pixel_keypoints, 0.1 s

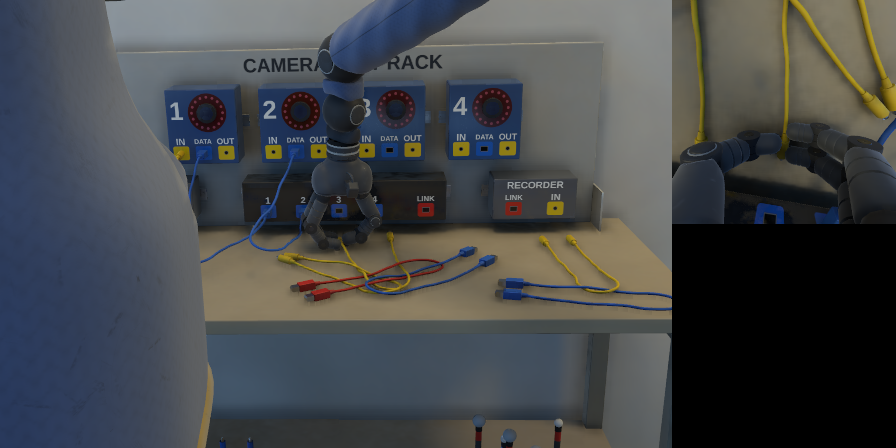R 8 39 1496, -2 91 41, -98 5 -17, 4, tips 0 -14 158, 15 11 160, -15 12 160. Camera 1294, -3 -95 -30

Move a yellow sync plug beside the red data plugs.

R505442500513529501493530499t500491500i500511500m500510499
